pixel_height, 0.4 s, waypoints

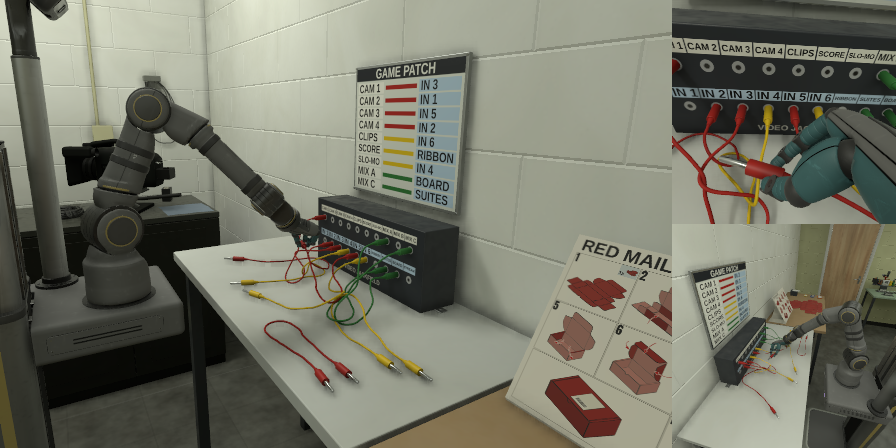R -81 343 1180, -15 78 61, 99 8 14, 4, tips 12 26 105, 14 48 106, 6 38 53. Base. Camera 459, 0 24 97, 100 -1 0

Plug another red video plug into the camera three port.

R319214182498540508496t504521492i503479490m500500500
